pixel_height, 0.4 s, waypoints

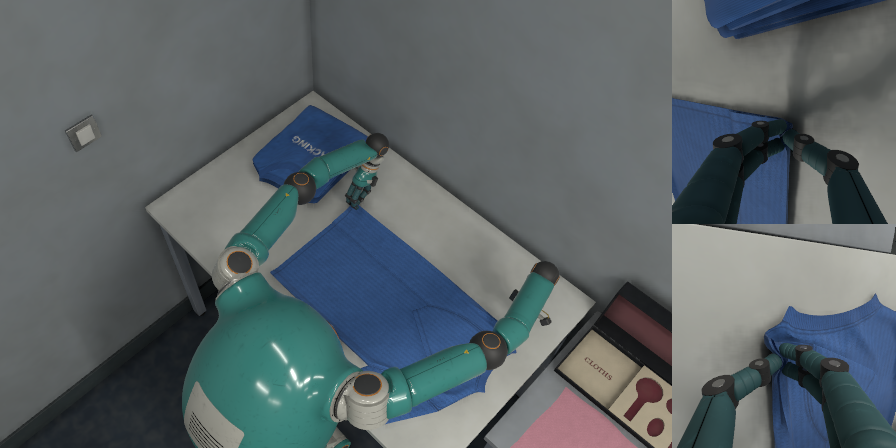R 485 1772 817, -27 92 -27, -67 -38 -64, 0, tips 0 -11 143, 12 3 147, -12 4 145. L 57 1771 1268, -26 93 -26, 66 37 65, 0, tips 0 7 145, 12 -5 145, -12 -6 145. Base. Camera 1801, 0 83 56, 100 0 0

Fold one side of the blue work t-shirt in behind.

R507330029500500499532t500485503i500521500m500520501 L355202030501500499533t500519501i500480502m500481502 B500500500
